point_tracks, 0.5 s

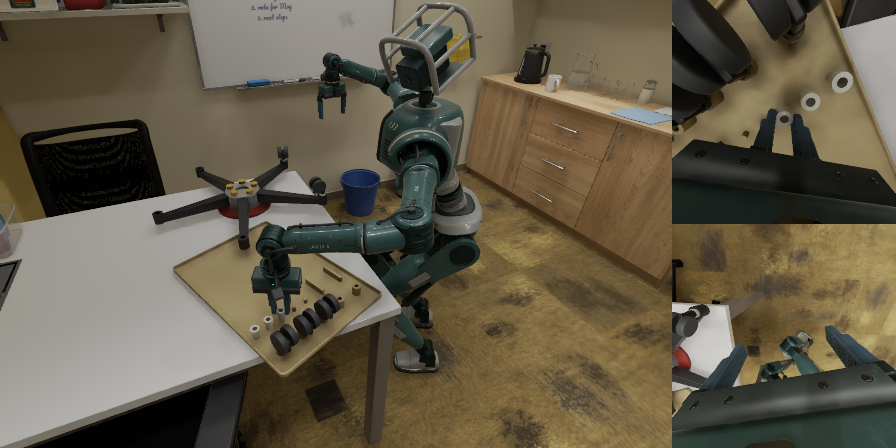R -16 -479 1608, 0 83 56, 77 -36 53, 110. L -138 211 929, 0 82 57, -100 -3 4, 22. Base. Camera 733, -1 -83 -56
0: (331.1, 83.4, 1.540)
1: (319.3, 115.3, 1.573)
2: (342.7, 109.3, 1.642)
10: (275.3, 271.5, 0.861)
11: (271.5, 307.2, 0.930)
12: (288.1, 307.8, 0.928)
base: (0.000, 0.000, 0.000)

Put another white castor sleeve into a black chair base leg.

10: (272.5, 258.3, 0.847)
11: (270.2, 295.4, 0.917)
12: (284.5, 296.2, 0.914)
